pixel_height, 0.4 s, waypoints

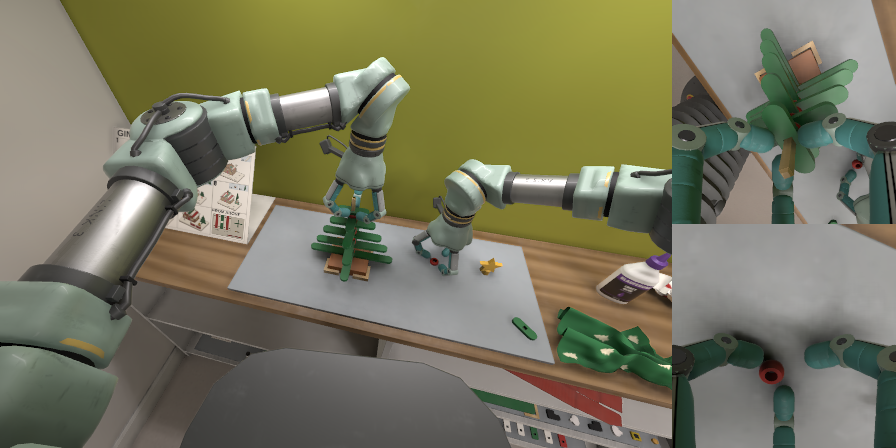R 252 558 407, 0 100 0, 91 0 -42, 37, tips 0 -27 133, 23 13 132, -23 13 133. L 34 395 405, -11 99 -5, 21 7 98, 21, tips 0 21 132, 13 -9 131, -15 -10 132. Base. Camera 570, 0 72 69, 100 0 0

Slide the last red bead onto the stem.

R436260010500500500488t500505500i494496500m506497500 L352214174500500500505t500503500i503498500m497498500 B500500500
